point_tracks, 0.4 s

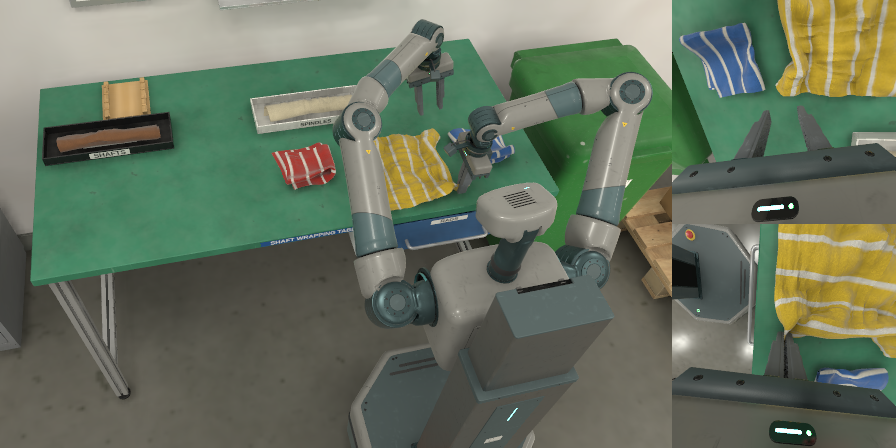R 353 -103 1752, -6 56 83, -23 -81 53, 2. L 276 -344 1826, 15 56 81, -95 31 -4, 48. Base. Camera 2195, 5 -60 -80
0: (470.7, 159.1, 1.653)
1: (461.7, 189.7, 1.746)
2: (459.0, 183.5, 1.758)
10: (427.8, 75.1, 1.728)
11: (418.1, 109.4, 1.825)
12: (440.0, 102.4, 1.827)
base: (0.000, 0.000, 0.000)

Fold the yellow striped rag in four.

0: (470.5, 159.1, 1.653)
1: (461.5, 189.4, 1.746)
2: (459.0, 183.9, 1.757)
10: (429.5, 74.2, 1.733)
11: (419.6, 108.1, 1.830)
12: (441.8, 101.6, 1.831)
